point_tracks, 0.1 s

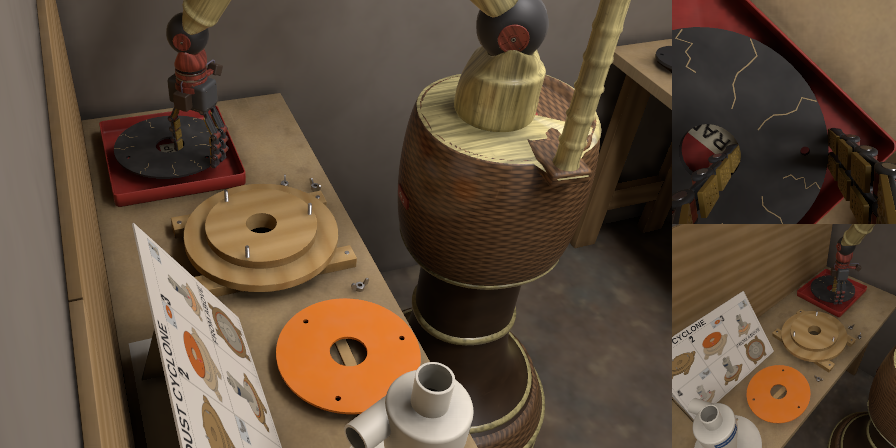R -303 -161 1612, -5 76 65, 90 32 -31, 91. Camera 992, 5 -76 -65
0: (192.9, 102.3, 1.534)
1: (176.2, 142.5, 1.629)
2: (218.4, 156.9, 1.595)

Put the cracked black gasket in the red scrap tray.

0: (193.7, 110.2, 1.547)
1: (178.5, 150.0, 1.640)
2: (216.9, 163.5, 1.610)
